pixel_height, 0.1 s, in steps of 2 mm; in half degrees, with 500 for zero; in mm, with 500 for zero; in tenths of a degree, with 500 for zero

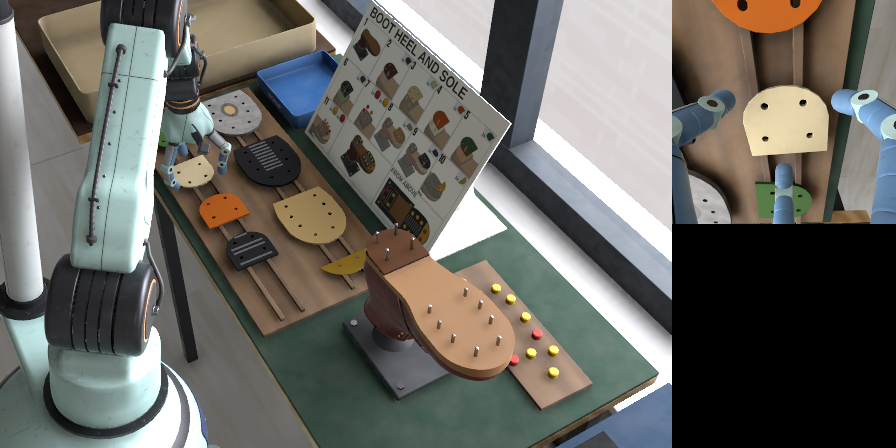R -265 1111 1228, 0 100 0, -100 0 5, 90, tips 0 -53 147, 46 26 147, -45 26 147. Base. Camera 1947, 0 72 70, 100 -1 0

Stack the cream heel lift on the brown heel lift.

R193170413500500500501t500500500i500500500m500500500 B500500500
